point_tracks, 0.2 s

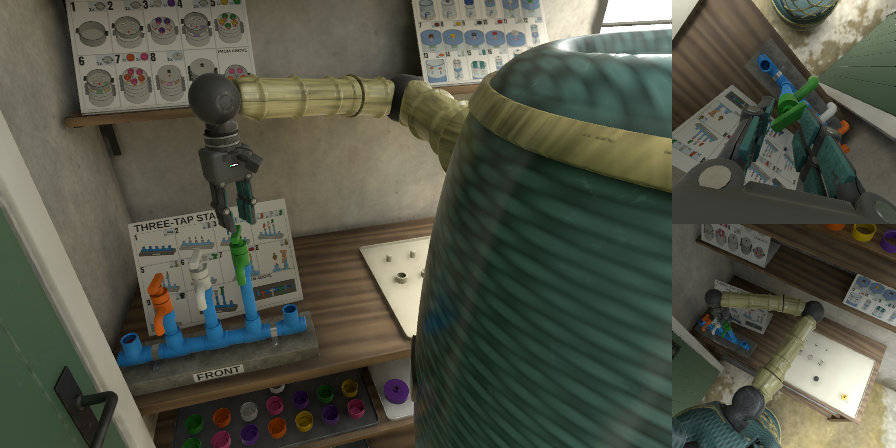R -203 -15 761, 4 88 48, -72 36 -60, 34. Base. Camera 722, -4 -87 -48
0: (225.1, 159.4, 0.703)
1: (247.0, 211.3, 0.777)
2: (223.6, 220.5, 0.745)
base: (0.000, 0.000, 0.000)

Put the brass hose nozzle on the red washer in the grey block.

0: (231.0, 157.6, 0.711)
1: (252.3, 209.1, 0.784)
2: (229.2, 217.9, 0.753)
base: (0.000, 0.000, 0.011)
